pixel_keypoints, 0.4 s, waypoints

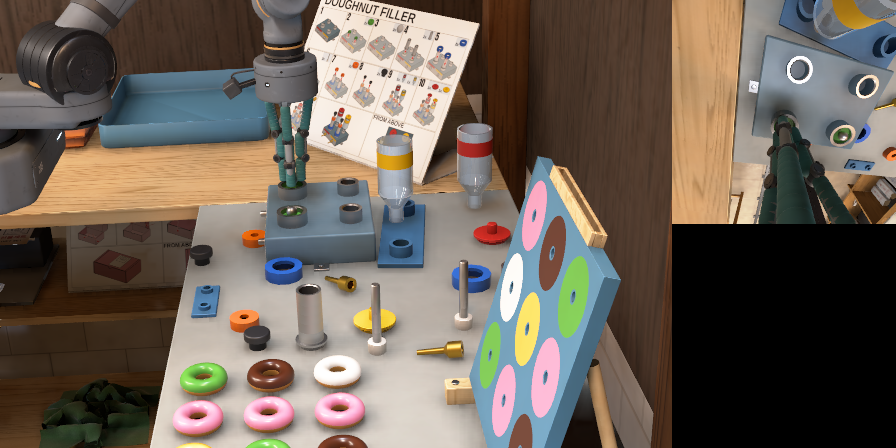R -73 -81 1843, 4 91 41, 84 19 -51, 16. Camera 764, -4 -91 -41

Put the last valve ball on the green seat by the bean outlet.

R451325501450427498460429503
